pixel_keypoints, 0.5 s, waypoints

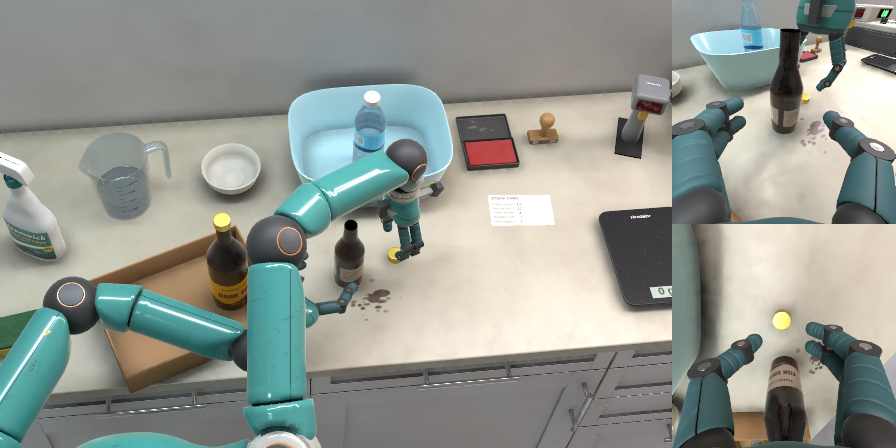R 114 27 1891, -2 58 81, 46 73 -51, 48, tips 0 -33 146, 12 32 147, -12 32 147. L -19 93 1798, 49 -48 73, 85 44 -29, 88, tips 0 53 146, 12 -52 147, -12 -52 147. Camera 1630, 2 -58 -82

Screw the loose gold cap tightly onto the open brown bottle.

R563466508548501509568544507t500500500i500500500m500500500 L458624507518592507465549507t500500500i500500500m500500500
